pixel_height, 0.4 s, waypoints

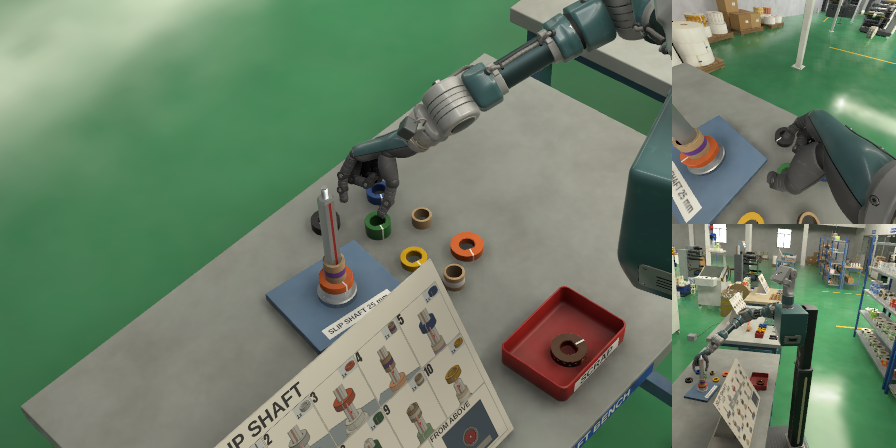R -64 1314 1270, -26 86 -43, -85 1 53, 37, tips 15 11 124, 15 83 125, 6 44 74, -10 40 66, -21 39 60. Base. Camera 1396, -6 73 68, 100 8 0

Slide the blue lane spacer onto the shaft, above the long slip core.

R378173055500521500499t500500500i500500500m499500499r500500500l500500499 B500500500
